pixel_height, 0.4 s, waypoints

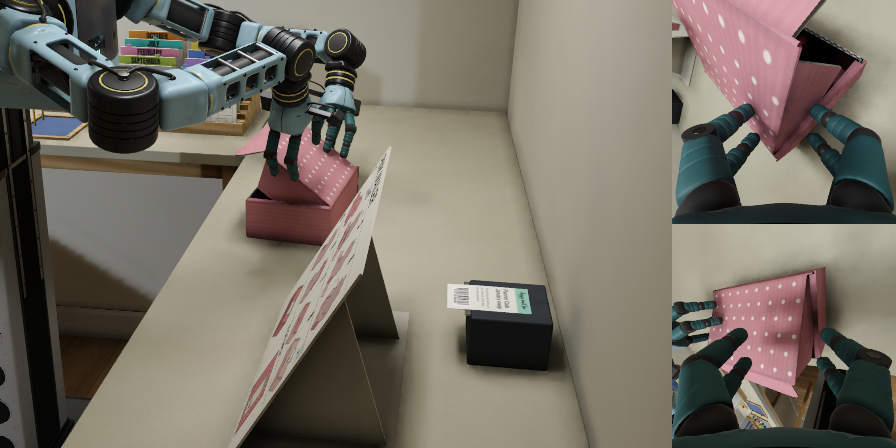R -57 491 1490, 5 88 47, -37 45 -81, 75, tips 19 -46 131, 19 46 131, -19 46 131, -19 -46 131. L 0 556 1692, -13 81 -58, -38 50 78, 56, tips 19 34 130, 19 -38 131, -19 -36 131, -19 36 131. Base. Camera 655, 1 39 92, 100 -3 0

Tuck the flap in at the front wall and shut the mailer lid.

R285128189461407468499t500500500i500500500m500500500r500500500 L328156091500500500484t499503501i500508500m500500500r500500500
